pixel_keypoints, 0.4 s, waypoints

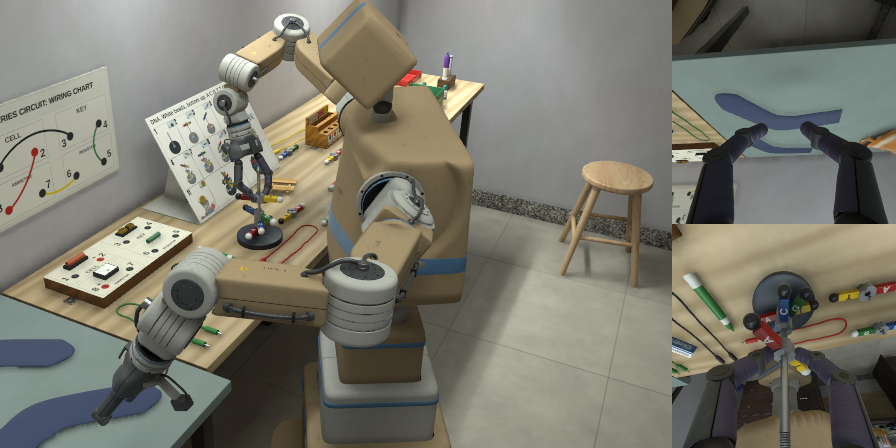R -191 -73 1731, 25 94 23, 71 -34 62, 18, tips 0 -17 145, 0 17 146. L -325 271 1050, -49 62 61, -46 42 -79, 38, tips 0 27 145, 0 -27 146. Base. Camera 910, 3 -87 -49

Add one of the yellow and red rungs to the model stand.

R409400508419472511426468506t500521491i500468484 L308710500268790498297751502t500501500i500499500 B500500500
